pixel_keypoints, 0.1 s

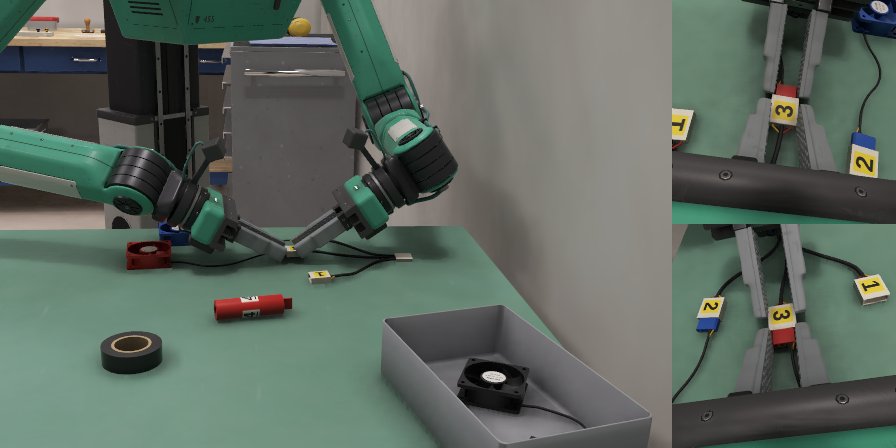R -85 34 1152, 85 44 28, 16 30 -94, 20. L -46 28 1157, -83 56 4, -16 -29 94, 23. Base. Camera 394, 2 -95 -30

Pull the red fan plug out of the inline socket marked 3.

R357480496433532490434540506 L540456501470525492472531510 B500500500
